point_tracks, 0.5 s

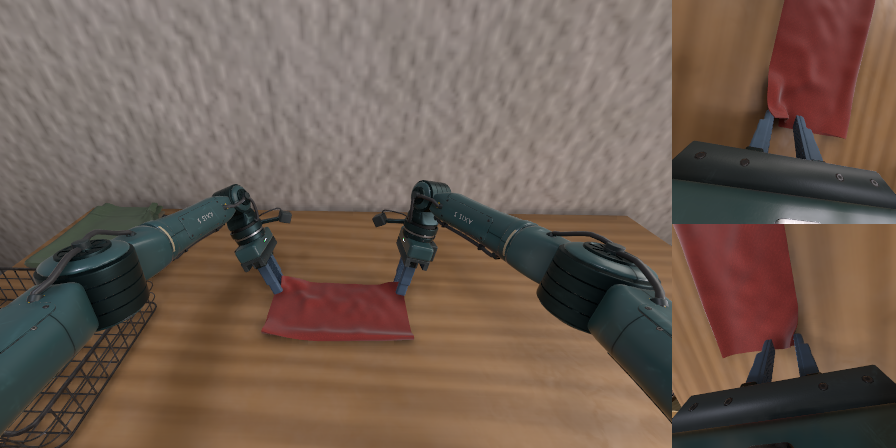R 144 136 656, -21 91 35, 4 -35 93, 28. L -131 135 665, 40 86 30, -4 35 -94, 28. Base. Head 0 34. Camera 1312, 0 -83 -56
0: (415.9, 235.6, 0.613)
1: (401.0, 289.7, 0.633)
2: (397.5, 278.0, 0.678)
10: (251.3, 237.6, 0.629)
11: (274.7, 288.3, 0.643)
12: (279.4, 277.0, 0.688)
base: (0.000, 0.000, 0.000)
head: (0.002, 0.600)

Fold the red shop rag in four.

0: (421.8, 224.3, 0.582)
1: (404.8, 278.5, 0.620)
2: (400.8, 260.4, 0.671)
10: (250.7, 224.9, 0.598)
11: (271.9, 277.4, 0.631)
12: (277.7, 260.0, 0.682)
